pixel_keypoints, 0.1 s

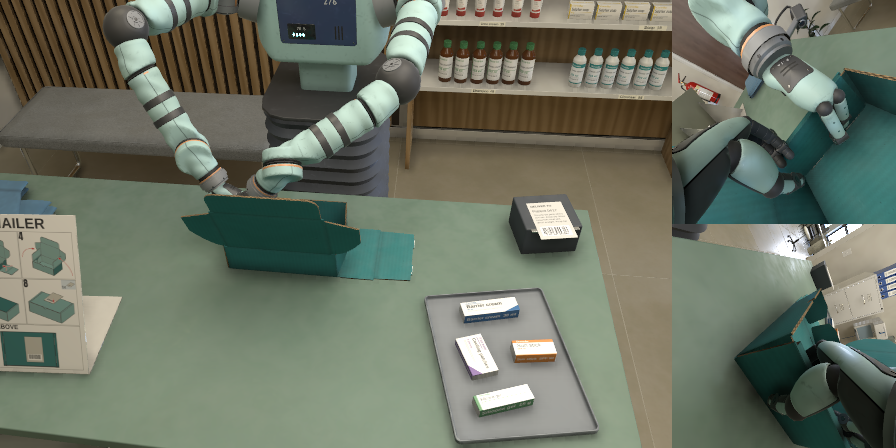R -213 11 1412, -1 92 40, 99 8 -15, 6, tips 11 28 103, 18 45 106, 3 47 104. L -200 17 1330, -1 83 55, 99 9 -12, 17, tips 13 -23 105, 17 -54 105, 3 -52 103. Base. Camera 967, -4 -75 -67

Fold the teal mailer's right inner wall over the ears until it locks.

R403436503402510503410510504t502508498i499493497m500499499 L402446507417519507399517508t500500500i500497501m500493504 B500500500
